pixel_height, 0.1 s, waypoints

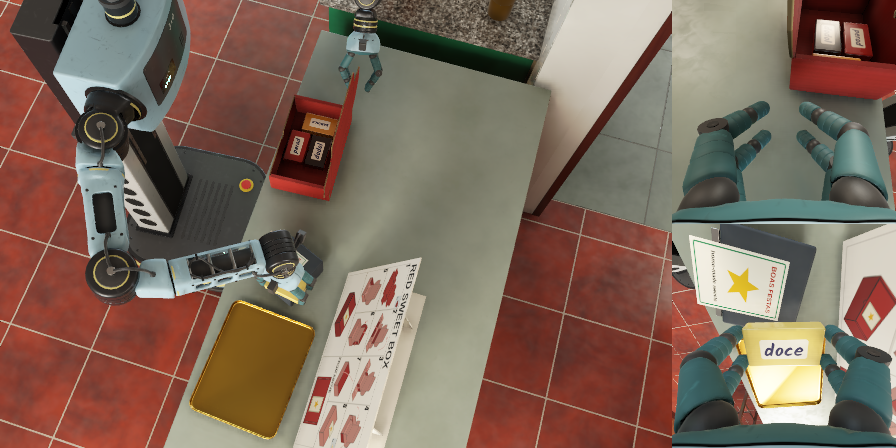R -113 1549 436, 0 100 0, 89 0 -45, 81, tips 19 -49 131, 19 48 131, -19 49 131, -19 -48 131. L 57 1630 989, -9 68 -72, -99 0 12, 30, tips 18 23 131, 19 -23 131, -19 -23 131, -19 23 131. Base. Camera 1685, 0 94 35, 100 0 0

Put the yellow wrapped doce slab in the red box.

R285252135500495500485t500506500i500491501m500491501r500509501 L358083054500500500499t500500500i500500500m500500500r500501500 B500500500
